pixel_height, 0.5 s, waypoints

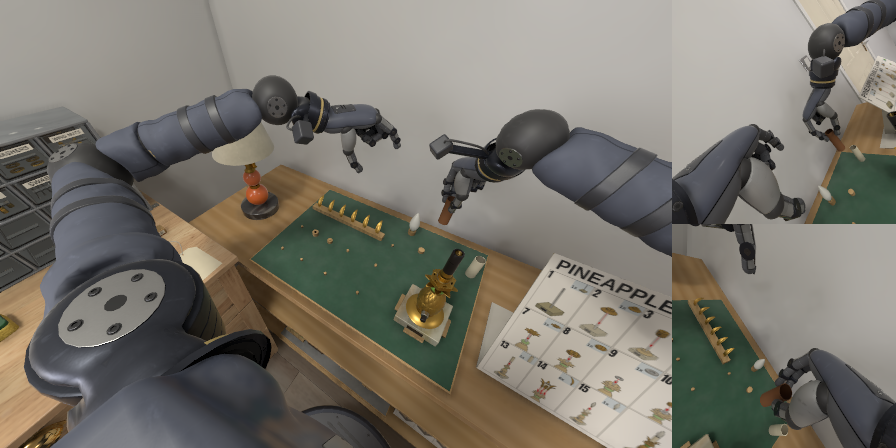R 253 335 398, 1 100 1, 15 -1 99, 17, tips 15 31 124, 24 62 125, 6 64 125, -10 43 56, -22 42 51. L 86 251 452, 49 86 12, -84 50 -21, 50, tips 15 -2 124, 15 -92 126, 7 -43 74, -10 -40 66, -21 -39 59. Base. Camera 612, 0 71 70, 100 0 0

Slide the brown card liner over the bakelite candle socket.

R476215357499500501485t501511497i499494498m500494498r500500500l500500500 L376154361500500500501t500500500i500500500m500500500r500500500l500500500
